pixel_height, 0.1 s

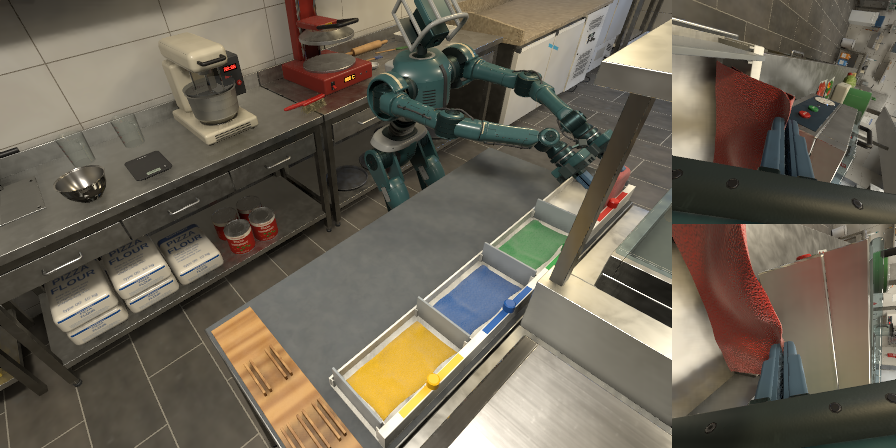R 726 732 922, 56 50 -66, 31 -87 -39, 2. L 853 736 1025, 54 51 -67, 32 -86 -39, 2. Base. Camera 876, -6 65 75, 100 9 0

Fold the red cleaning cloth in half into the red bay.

R593191133500500500502 L617171129500500500503 B500500500
